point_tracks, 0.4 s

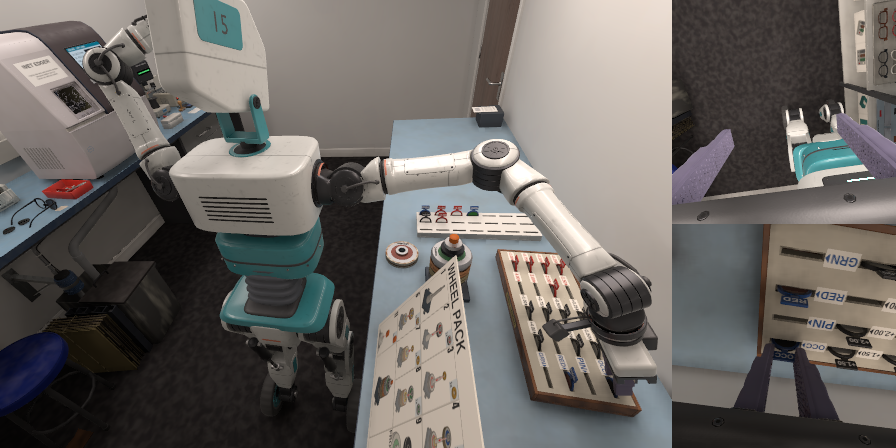R 523 288 570, 47 73 49, 21 -63 75, 25. L -319 -385 962, 11 78 62, 97 4 -22, 128. Base. Camera 700, -11 -77 -62
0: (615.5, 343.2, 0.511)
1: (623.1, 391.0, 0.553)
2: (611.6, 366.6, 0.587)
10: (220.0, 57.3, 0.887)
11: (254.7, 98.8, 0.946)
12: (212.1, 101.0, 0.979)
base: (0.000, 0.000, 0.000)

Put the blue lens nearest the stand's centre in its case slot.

0: (618.7, 339.6, 0.505)
1: (627.7, 391.5, 0.542)
2: (613.0, 360.9, 0.584)
